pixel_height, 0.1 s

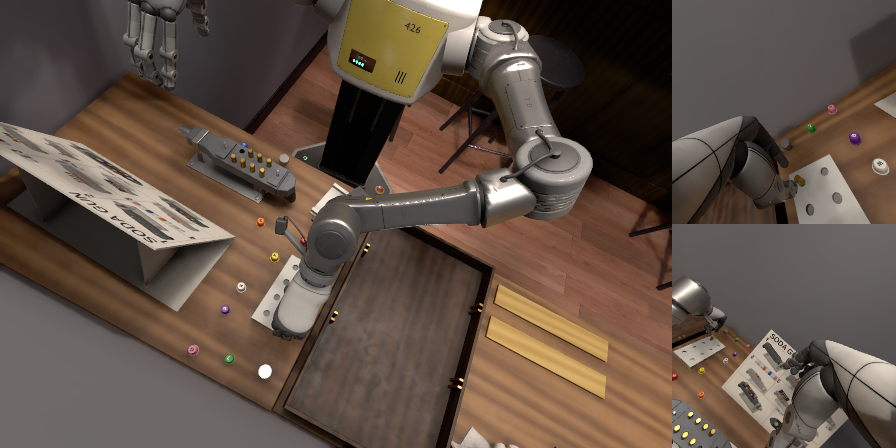R -152 392 448, 0 100 0, -35 0 -94, 104, tips 9 -10 133, 25 112 135, 7 113 135, -11 113 131. L 37 682 118, 0 100 1, 35 -1 93, 10, tips 16 -32 134, 16 -70 136, 7 -47 80, -11 -44 71. Base. Camera 766, 17 89 42, 98 -19 0

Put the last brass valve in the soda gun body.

R185052374 L286318074499499500500t500499500i500500500m500500500r500500500 B500500500
